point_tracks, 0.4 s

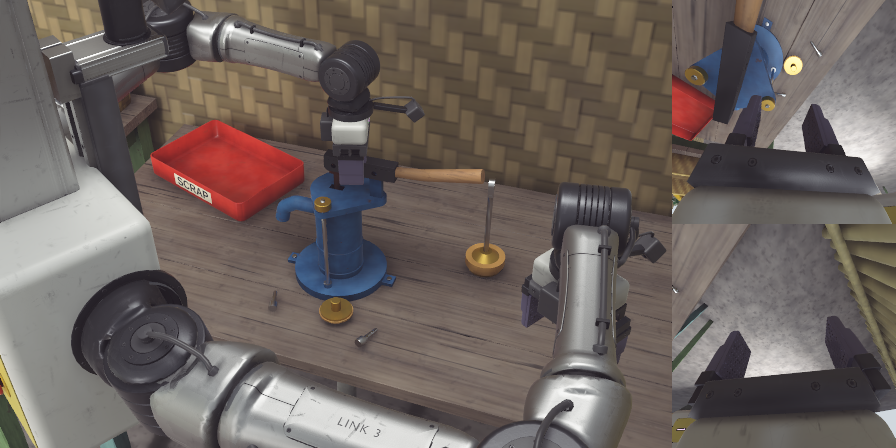R 273 131 993, 4 79 62, 60 47 -64, 94. L 28 -94 1385, 4 79 61, -9 62 -78, 52. Base. Camera 1083, -4 -79 -62
0: (582.7, 256.8, 0.919)
1: (531.8, 309.0, 1.030)
2: (608.2, 363.3, 0.956)
10: (349.6, 100.7, 1.312)
11: (350.4, 178.0, 1.357)
12: (353.7, 153.0, 1.414)
base: (0.000, 0.000, 0.000)

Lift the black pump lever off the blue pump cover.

0: (582.6, 256.6, 0.919)
1: (531.7, 308.8, 1.029)
2: (608.1, 363.1, 0.956)
10: (351.9, 76.8, 1.366)
11: (346.5, 151.3, 1.414)
12: (361.3, 129.2, 1.466)
